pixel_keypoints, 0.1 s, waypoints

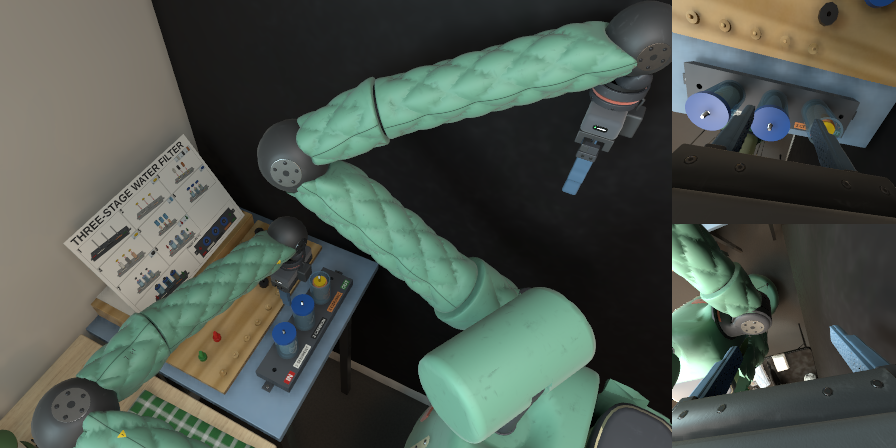R 387 -97 769, 2 64 77, 51 -66 54, 110. L -101 160 1209, 2 64 77, 47 -69 56, 71. Base. Camera 2059, -2 -64 -77

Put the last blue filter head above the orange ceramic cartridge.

R774312501 L447540516462562514443603514 B500500500
